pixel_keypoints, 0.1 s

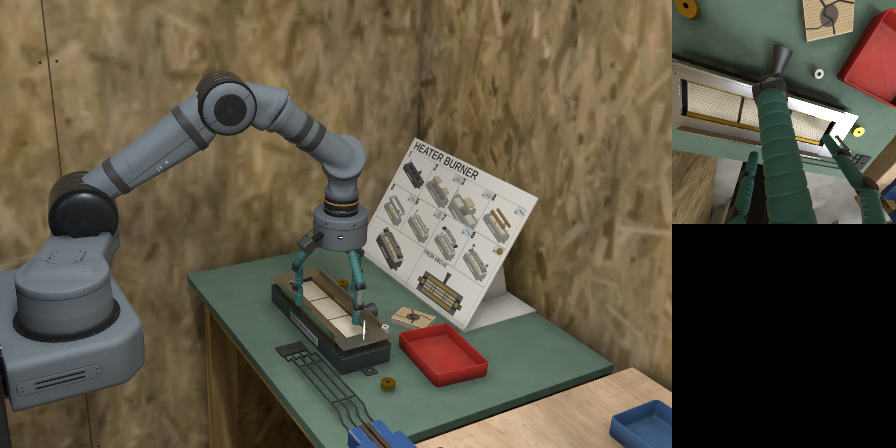R 1 157 1519, -4 91 41, 100 4 1, 128. Base. Camera 826, 3 -92 -40

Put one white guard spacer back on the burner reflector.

R500514499469597499526602498
